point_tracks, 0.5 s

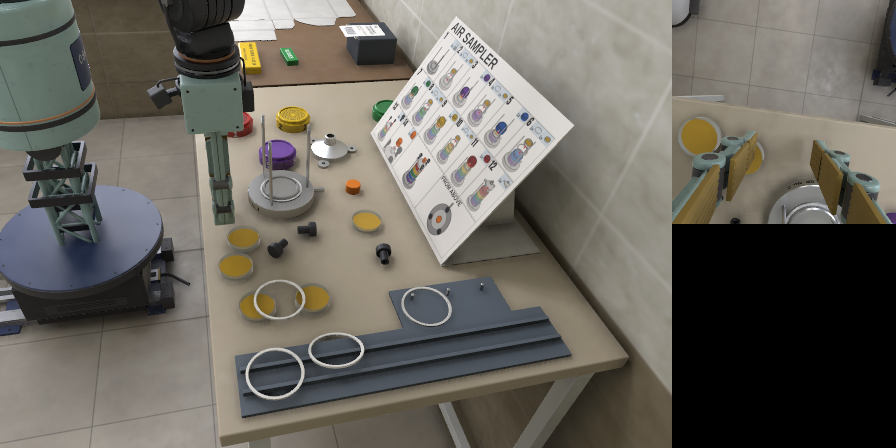R -196 -45 894, -7 74 66, -24 -66 71, 68. Base. Camera 632, 7 -75 -66
0: (214.7, 136.6, 0.814)
1: (223.0, 213.0, 0.863)
2: (218.8, 181.1, 0.925)
base: (0.000, 0.000, 0.000)

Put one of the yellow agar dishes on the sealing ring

0: (220.1, 139.6, 0.805)
1: (232.4, 216.0, 0.855)
2: (219.8, 184.8, 0.914)
